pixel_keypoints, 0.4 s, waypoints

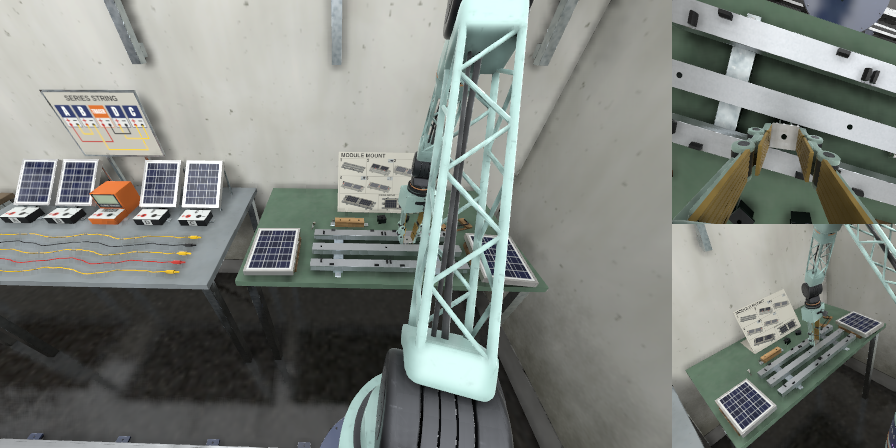R 307 57 1060, 0 76 65, -99 9 -10, 40. Base. Camera 1605, 0 -76 -64

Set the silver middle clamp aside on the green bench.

R577463474577498475566500476 B500500500
